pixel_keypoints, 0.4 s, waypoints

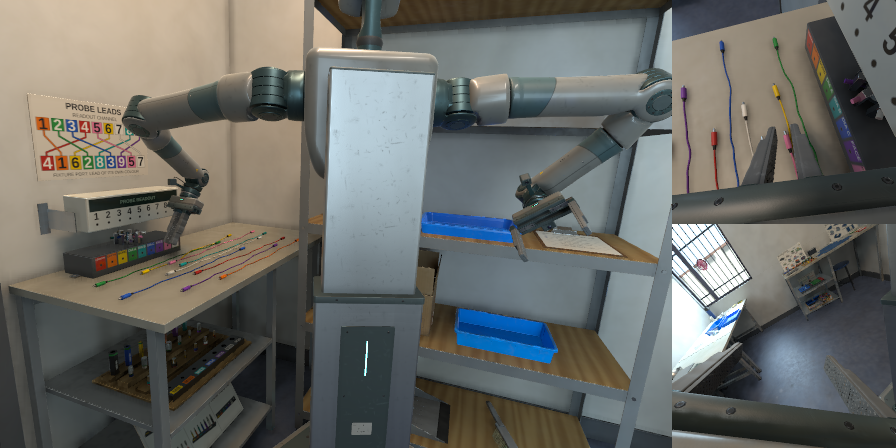R 499 43 829, -27 50 -83, -71 47 52, 128. L -596 60 1300, -26 93 -27, -90 -13 42, 22. Base. Camera 1235, 4 -98 -20

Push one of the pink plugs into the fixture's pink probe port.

R704489500 L348488513333532510342535514 B500500500
